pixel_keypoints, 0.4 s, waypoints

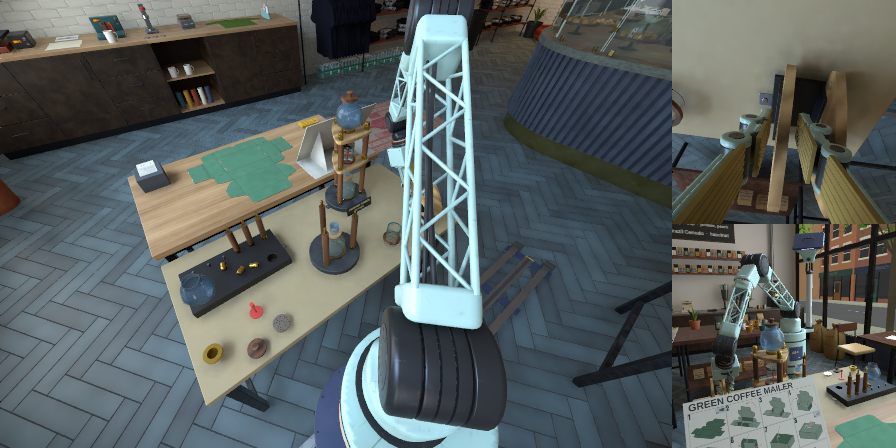R 353 -123 1125, 30 87 39, 80 -45 40, 31. Base. Camera 1581, 0 -66 -75

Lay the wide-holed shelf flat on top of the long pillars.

R571421500574460506578457495
